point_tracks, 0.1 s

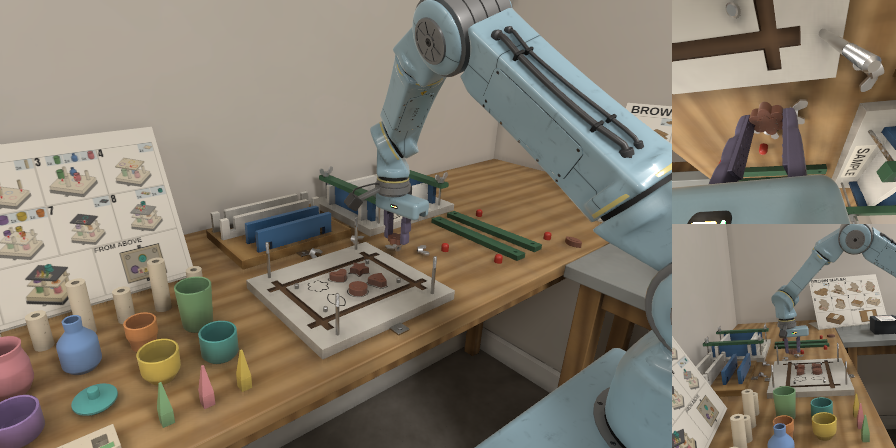R 113 17 979, 1 92 39, -66 -29 69, 32. Camera 1251, -1 -92 -39
0: (392.1, 175.4, 0.932)
1: (399.4, 235.3, 0.961)
2: (380.7, 227.7, 0.997)

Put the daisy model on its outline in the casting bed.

0: (371.8, 180.4, 0.895)
1: (379.2, 242.4, 0.924)
2: (362.3, 234.7, 0.958)
